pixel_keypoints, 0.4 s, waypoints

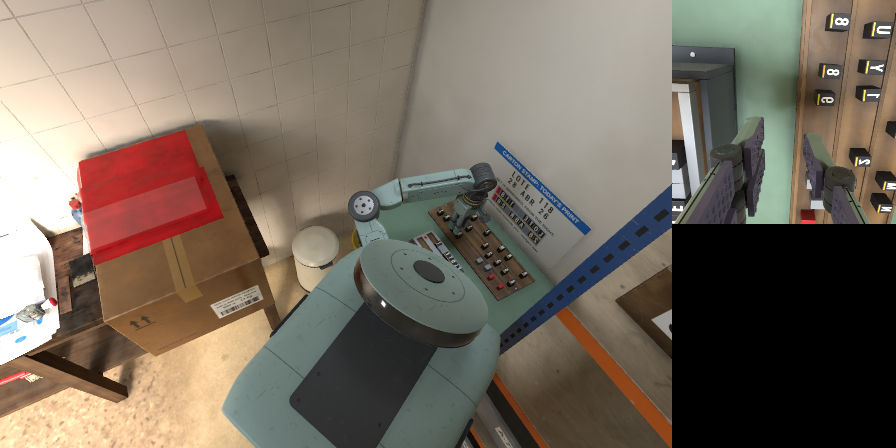R 434 3 1304, -1 57 82, 88 -39 28, 30. Base. Camera 1209, 0 -57 -82

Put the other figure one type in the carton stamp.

R646464571630497566640489566
